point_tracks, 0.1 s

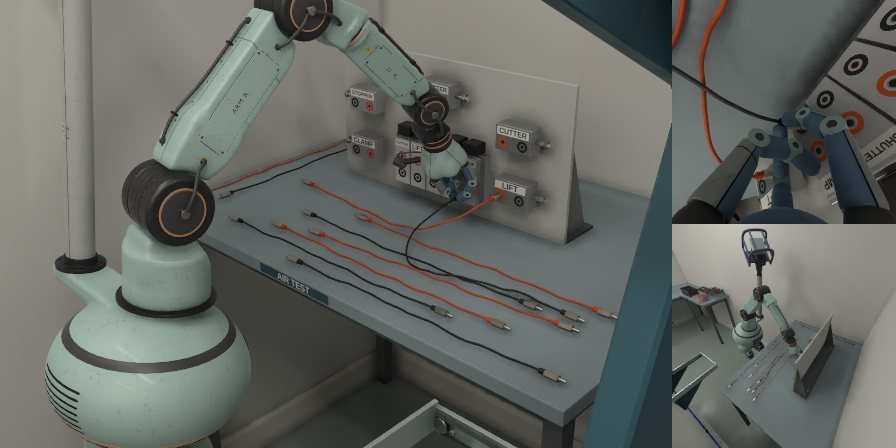R 251 -58 1754, 33 67 66, 61 -69 40, 15, tips 0 27 100, 9 1 142, -10 0 142. Base. Camera 778, -4 -90 -43
0: (440.7, 153.3, 1.674)
1: (450.4, 200.8, 1.747)
2: (459.6, 189.5, 1.761)
3: (0.000, 0.027, 0.100)
4: (0.009, 0.001, 0.142)
5: (-0.010, 0.000, 0.142)
base: (0.000, 0.000, 0.000)

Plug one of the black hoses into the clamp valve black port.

0: (439.6, 153.1, 1.673)
1: (451.0, 198.9, 1.747)
2: (456.4, 192.4, 1.756)
3: (0.000, 0.028, 0.100)
4: (-0.001, 0.002, 0.138)
5: (0.000, 0.002, 0.138)
